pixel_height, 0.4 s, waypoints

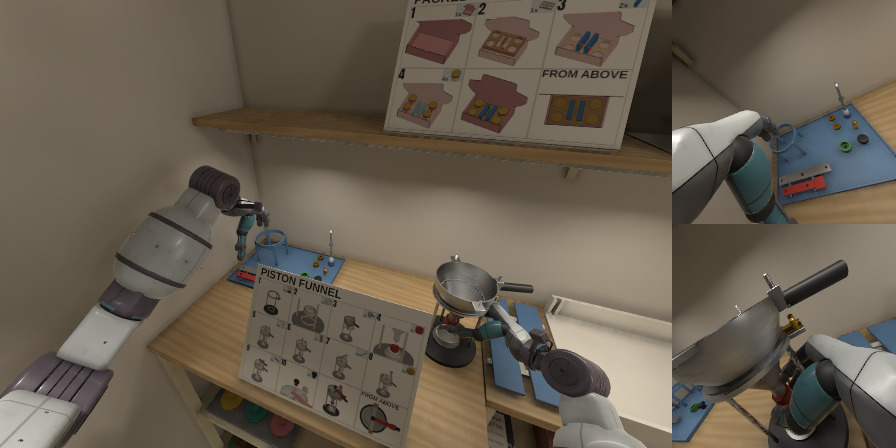R 327 601 476, -79 48 39, 45 1 89, 38, tips 22 29 153, 30 87 155, 5 88 155. L -254 468 672, -6 100 0, -13 -1 -99, 119, tips 22 30 142, 30 -146 143, 5 -146 144. Base. Camera 696, 0 52 85, 100 0 0

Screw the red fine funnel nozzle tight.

R454320095501537500501t500500500i500502500 L253239227500500500500t499500500i500500500m500500500 B500500500
